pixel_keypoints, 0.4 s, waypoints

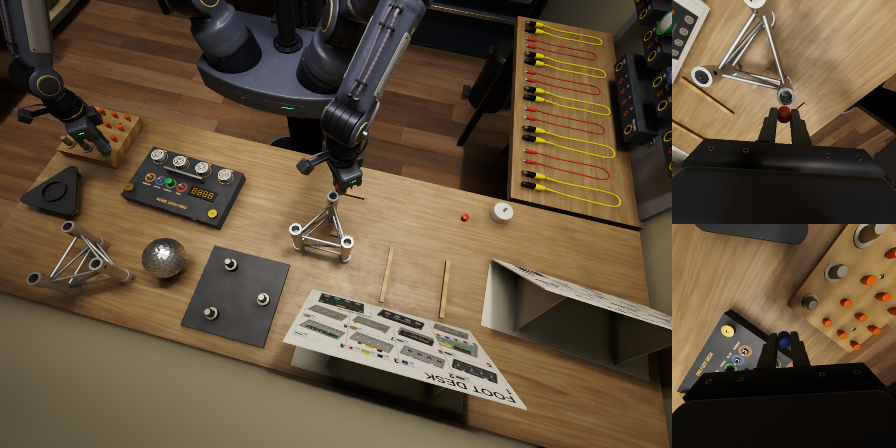R -642 -221 884, -2 40 92, -46 -82 35, 18. L 9 -93 780, -3 40 92, -41 -84 35, 18. Base. Camera 858, 3 -40 -92

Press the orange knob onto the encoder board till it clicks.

R238334500270384504269376497 L505399500501437496504446504 B494408499
